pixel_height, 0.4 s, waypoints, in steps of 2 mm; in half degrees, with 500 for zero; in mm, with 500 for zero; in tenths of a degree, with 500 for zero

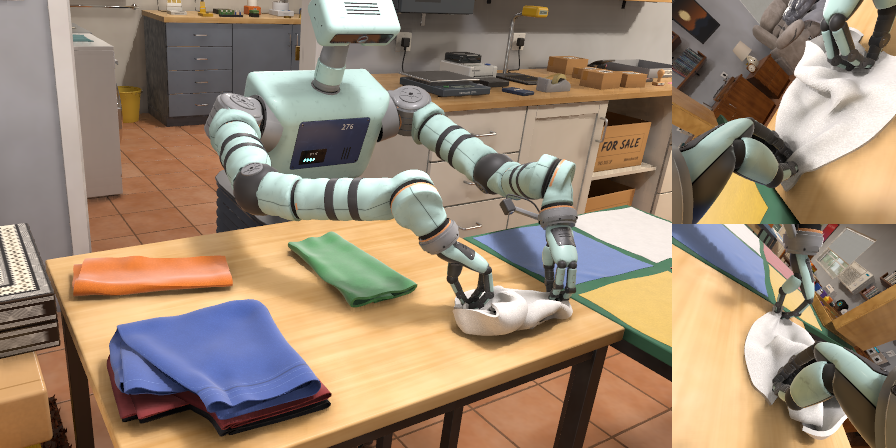R 245 497 930, 4 100 -1, 99 -4 -16, 0, tips 14 38 101, 18 45 103, 4 49 104. L 404 497 979, 0 100 -2, -15 2 99, 2, tips 13 -33 103, 18 -48 104, 3 -48 104. Base. Camera 1311, 2 37 93, 100 -6 0

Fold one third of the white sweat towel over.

R464302406500500501501t500505498i500496498m500497499 L552293406500499500498t501489496i499507497m500502499
